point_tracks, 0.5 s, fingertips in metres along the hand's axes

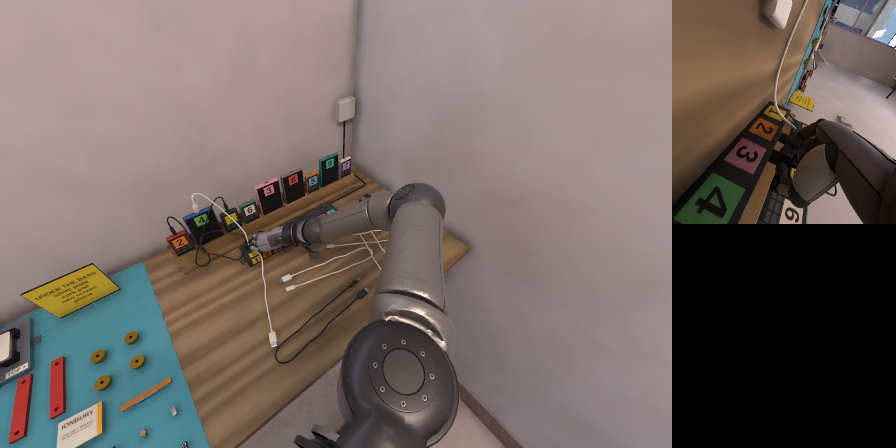R -221 43 784, -59 -14 79, -77 39 -51, 3, tips 10 29 90, 15 51 93, 6 38 52, -8 36 47. Base. Head -63 46. Camera 1493, 0 -69 -72
0: (275.4, 246.6, 0.689)
1: (261.5, 236.3, 0.790)
2: (254.2, 239.7, 0.778)
3 thumb: (0.010, 0.029, 0.090)
4 index: (0.015, 0.051, 0.093)
5 middle: (0.006, 0.038, 0.052)
6 ring: (-0.008, 0.036, 0.047)
base: (0.000, 0.000, 0.000)
head: (-1.102, 0.809)

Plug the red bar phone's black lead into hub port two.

0: (275.4, 246.3, 0.689)
1: (263.4, 235.2, 0.793)
2: (252.6, 240.2, 0.776)
3 thumb: (0.015, 0.021, 0.092)
4 index: (0.014, 0.058, 0.091)
5 middle: (0.005, 0.038, 0.061)
6 ring: (-0.008, 0.034, 0.055)
